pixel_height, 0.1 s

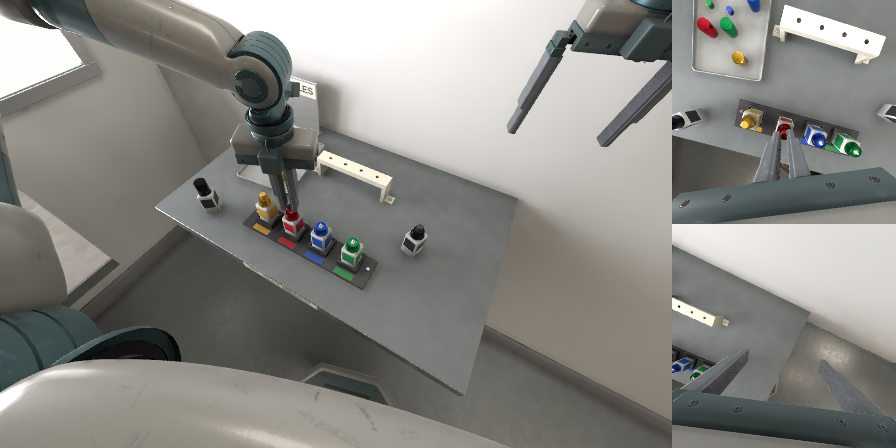R 364 268 380, 0 100 0, 97 0 -25, 128. L -96 423 355, 0 100 0, 99 0 -12, 12. Base. Camera 536, 0 81 58, 100 0 0

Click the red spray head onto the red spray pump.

R559129268 L289204106500500500488 B500500500
